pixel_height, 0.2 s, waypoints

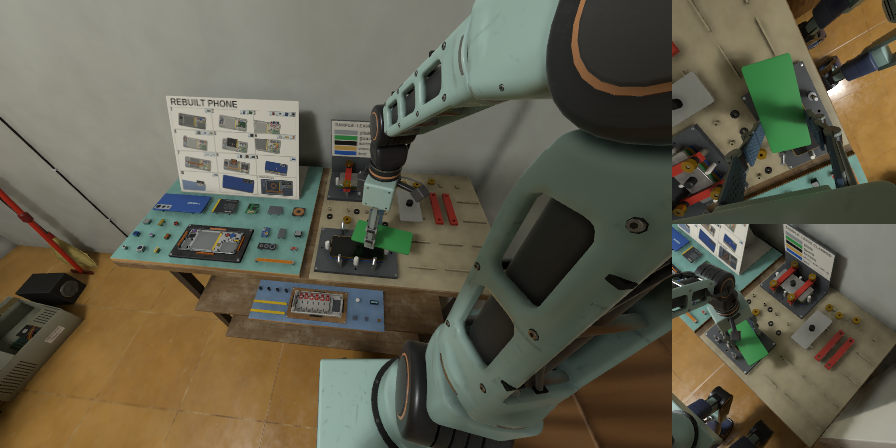R 99 472 391, 1 100 0, -34 0 -94, 71. Base. Head 0 49. Camera 559, 0 75 66, 100 0 0

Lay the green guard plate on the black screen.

R353233073500478501490 B500500500
